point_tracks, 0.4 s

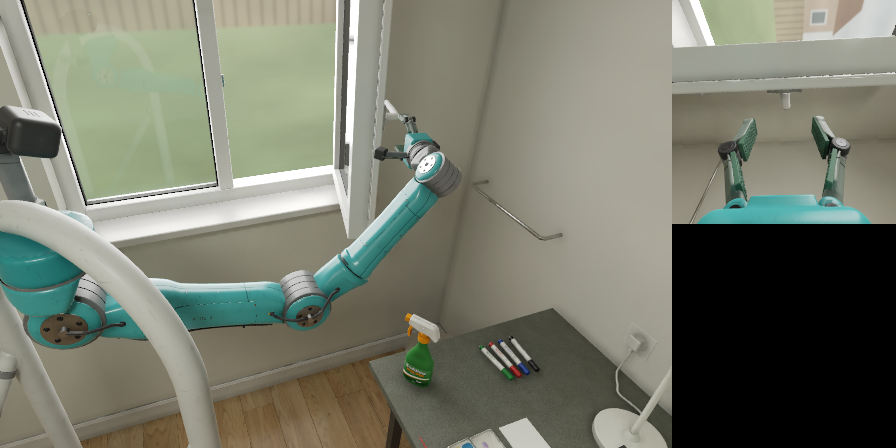R 164 -226 1135, -21 -53 82, 3 -84 -54, 70. Camera 1841, 2 -84 -54
0: (418.2, 151.8, 1.037)
1: (399.2, 149.0, 1.159)
2: (403.1, 114.6, 1.111)

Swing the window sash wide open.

0: (417.5, 151.2, 1.037)
1: (398.5, 148.6, 1.160)
2: (402.3, 114.1, 1.111)
